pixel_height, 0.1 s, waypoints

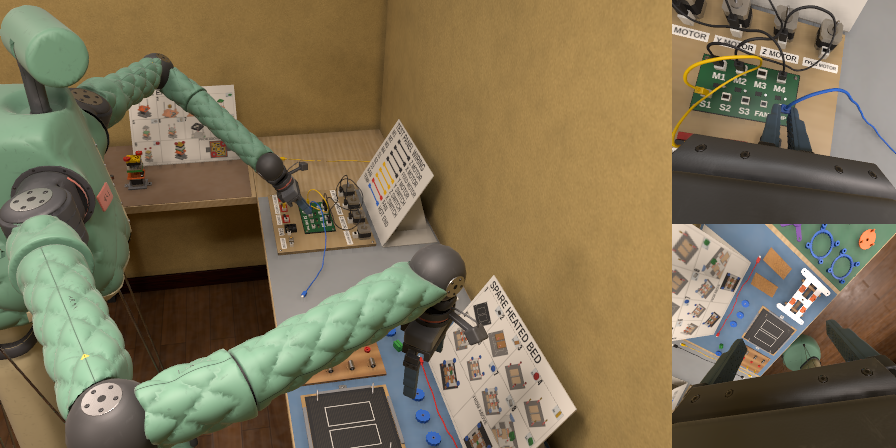R 165 812 757, 0 100 0, -49 0 -87, 110. L -78 1152 1773, 56 82 9, 16 0 -99, 11. Base. Camera 1246, 1 56 83, 100 -2 0

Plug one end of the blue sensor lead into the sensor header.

R424366434 L306215066500499499489 B500500500
